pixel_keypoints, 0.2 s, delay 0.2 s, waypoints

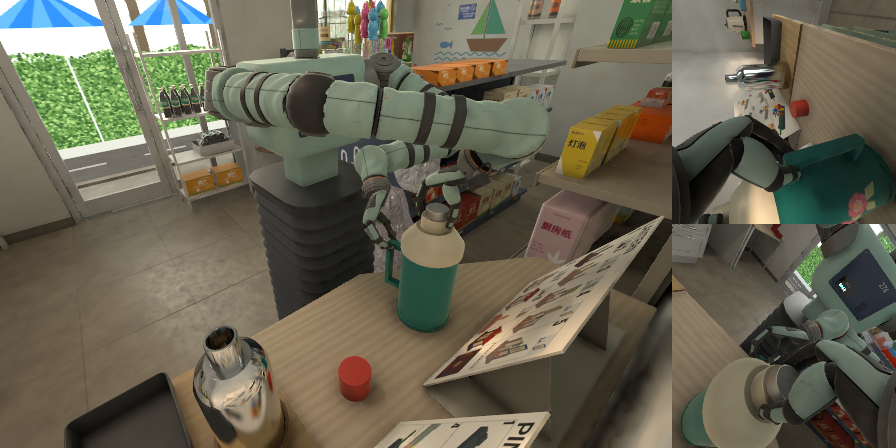R 187 -13 583, 4 85 53, -62 -39 68, 43, tips 13 10 104, 17 66 105, 3 65 105. L 121 43 683, 58 81 -2, 62 -43 65, 12, tips 13 -26 104, 18 -50 106, 3 -51 105. Base. Camera 559, -4 -85 -53

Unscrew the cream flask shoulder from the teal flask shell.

R608395500611487534585488465t502543484i500471491m501484496 L522463500555525495551532506t506462478i498529484m501514493 B500501500
